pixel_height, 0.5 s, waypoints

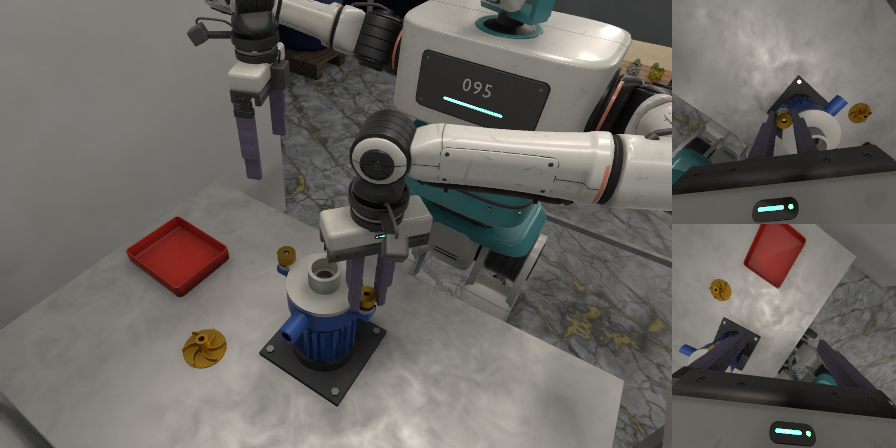R -113 430 636, 0 100 0, 20 0 98, 128. L 55 505 372, 0 100 0, -96 0 -26, 27. Base. Camera 708, 1 69 72, 100 -2 0

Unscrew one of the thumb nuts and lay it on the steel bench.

R266148279 L363296203500380501473 B500500500
